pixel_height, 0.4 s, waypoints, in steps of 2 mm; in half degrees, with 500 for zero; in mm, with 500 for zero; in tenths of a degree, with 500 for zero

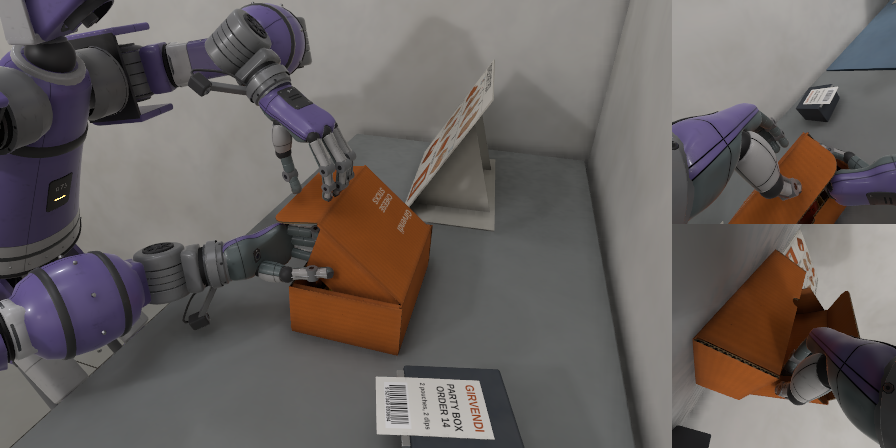R -11 377 571, 89 0 -45, 44 -15 88, 0, tips 15 43 123, 19 55 125, 4 57 125, -12 58 121. L -32 280 633, 16 99 -5, -76 16 63, 48, tips 15 -15 125, 21 -78 125, 4 -78 125, -12 -79 122. Base. Camera 1336, 0 47 88, 100 0 0

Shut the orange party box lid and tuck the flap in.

R326269479500500500500t504524488i500484493m500494497r500497499 L313200520500500500501t500500500i501501500m500500500r500499500
